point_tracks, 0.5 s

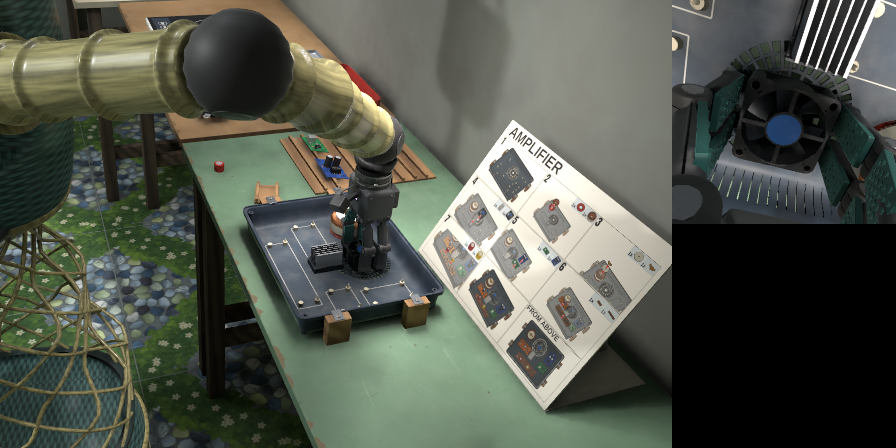R 51 47 1363, -8 82 56, -37 -55 75, 69. Base. Camera 822, 8 -83 -55
0: (369.7, 193.5, 1.295)
1: (372.4, 263.1, 1.329)
2: (353.1, 235.2, 1.396)
base: (0.000, 0.000, 0.000)

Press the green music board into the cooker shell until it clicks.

0: (370.7, 175.9, 1.283)
1: (373.8, 246.6, 1.317)
2: (353.4, 219.4, 1.383)
